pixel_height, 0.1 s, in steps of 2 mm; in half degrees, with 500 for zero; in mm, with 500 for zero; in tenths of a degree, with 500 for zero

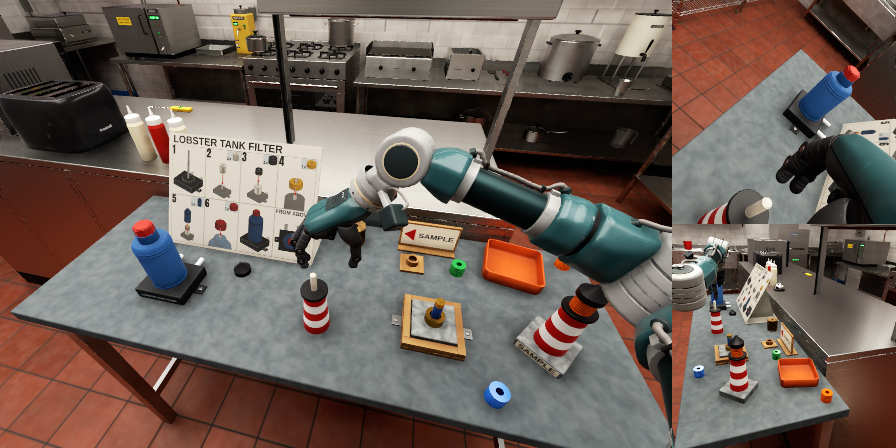R -13 377 354, -1 100 0, -100 -1 10, 68, tips 14 5 124, 24 88 126, 6 88 126, -10 40 66, -21 39 59. Base. Camera 1398, 0 64 77, 100 0 0

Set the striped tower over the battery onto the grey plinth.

R315262507499499500501t500500500i500500500m500500500l500500500 B500500500
